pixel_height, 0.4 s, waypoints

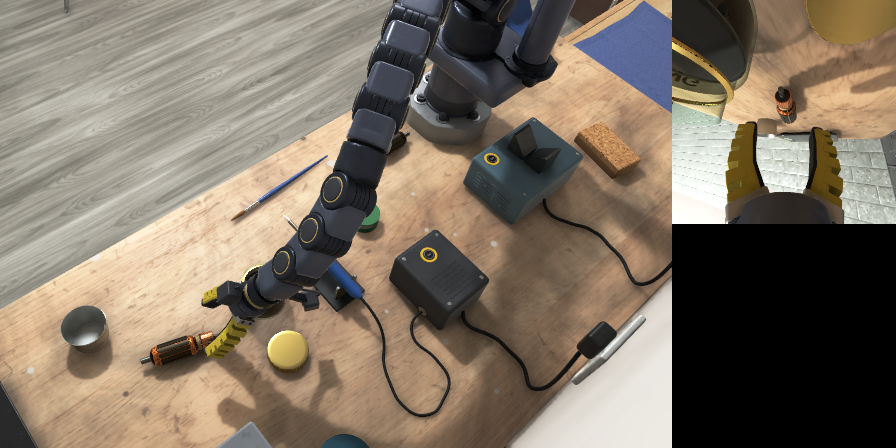R -105 781 348, -63 76 -12, 17 -1 -99, 55. Camera 852, 7 83 56, 100 -8 0

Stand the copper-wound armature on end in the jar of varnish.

R208337022499500500498
